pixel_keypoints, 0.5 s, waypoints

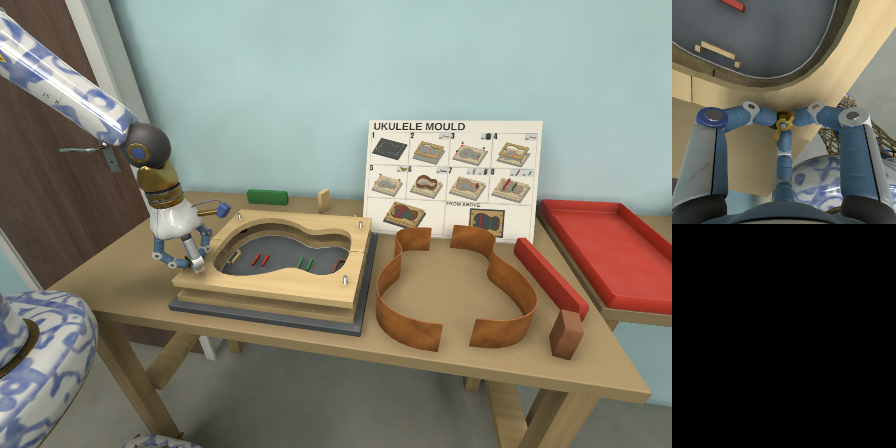R -292 85 651, 8 84 53, -34 52 -78, 17, tips 0 -18 133, 15 8 133, -13 8 133. Base. Camera 463, -4 -86 -51

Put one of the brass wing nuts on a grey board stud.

R338477494365543498351563489t500497500i502501500m498501500 B500500500
